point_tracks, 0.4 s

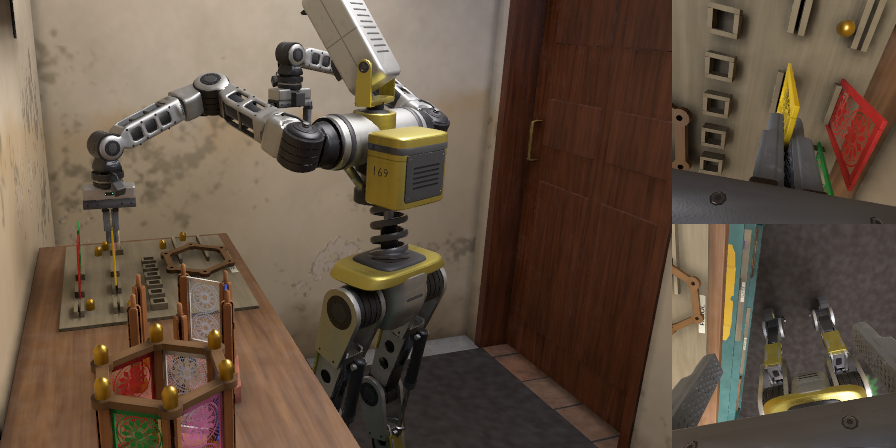R -126 -245 1776, -3 95 30, 72 -19 67, 110. L -508 29 1489, -3 95 30, -94 7 -33, 3. Base. Camera 633, 3 -95 -30
0: (288.8, 87.4, 1.740)
1: (269.5, 134.7, 1.733)
2: (306.5, 130.2, 1.820)
10: (107.4, 184.3, 1.453)
11: (105.8, 236.1, 1.485)
12: (116.7, 235.2, 1.493)
base: (0.000, 0.000, 0.000)

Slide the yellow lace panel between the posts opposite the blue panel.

0: (288.9, 87.4, 1.740)
1: (269.6, 134.7, 1.733)
2: (306.5, 130.2, 1.819)
10: (109.2, 168.8, 1.370)
11: (107.3, 223.9, 1.403)
12: (118.9, 223.2, 1.410)
